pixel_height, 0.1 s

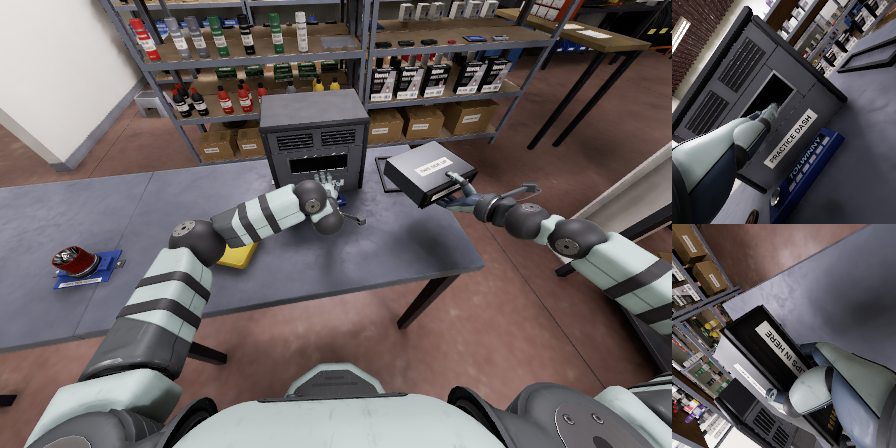R 279 384 445, -47 -29 83, -17 96 24, 47, tips 13 25 103, 25 85 105, 4 85 105, -11 85 103. L -26 501 475, -5 90 43, 12 44 -89, 25, tips 47 -87 63, 22 -120 81, 3 -129 86, -15 -121 82. Base. Camera 567, 0 79 61, 100 0 0

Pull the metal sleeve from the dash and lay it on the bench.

R444176188502500501485t504532483i499482502m499482500r500487502 L325194067500500500499t500500500i500500500m500500500r500499499 B500500500
